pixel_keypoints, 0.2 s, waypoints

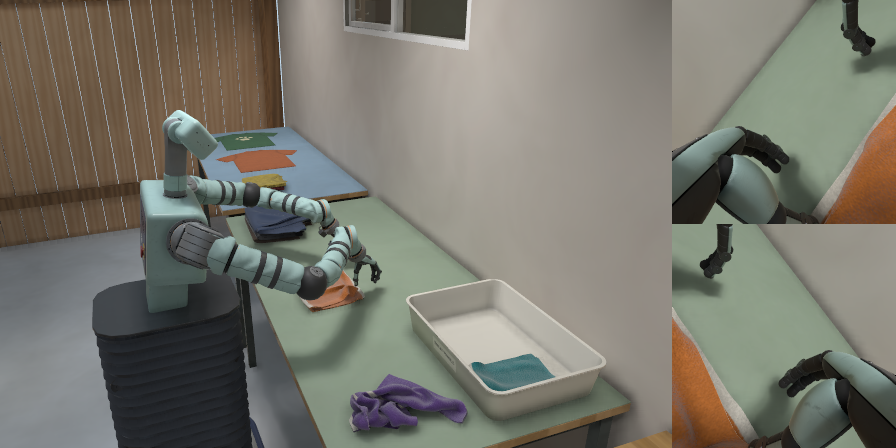R 97 190 1861, -6 93 36, 84 -15 52, 56, tips 13 5 104, 18 74 105, 3 74 105. L 31 121 2025, -5 93 36, -98 3 -19, 56, tips 12 -5 104, 18 -74 105, 3 -74 105. Base. Camera 939, -3 -92 -38

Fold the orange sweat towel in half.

R531513489518567490537560490t500500500i500500499m500500500 L508484490497530491518529490t500501500i500499500 B500500500
